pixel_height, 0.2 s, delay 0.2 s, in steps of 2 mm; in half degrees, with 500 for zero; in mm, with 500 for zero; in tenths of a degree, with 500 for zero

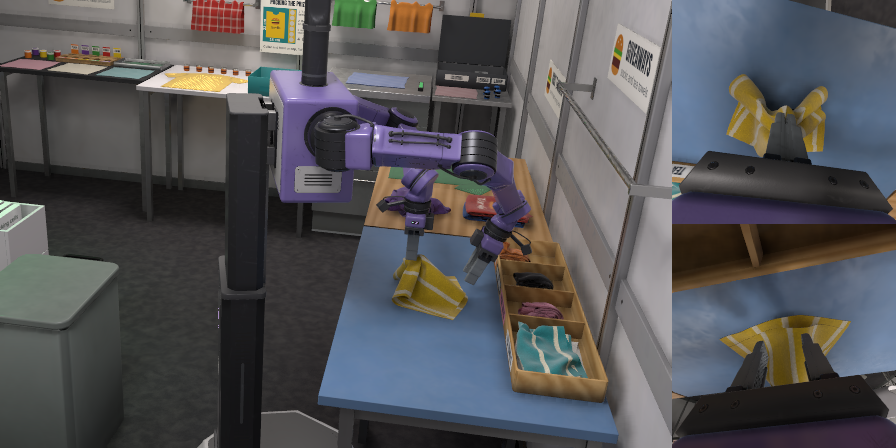R 402 835 1792, -37 93 4, -11 0 -99, 48. L 246 797 1809, 0 100 0, 12 0 99, 2. Base. Camera 1709, 2 37 93, 100 -6 0

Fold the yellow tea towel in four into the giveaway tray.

R463282423500499500500 L411253456500500500501
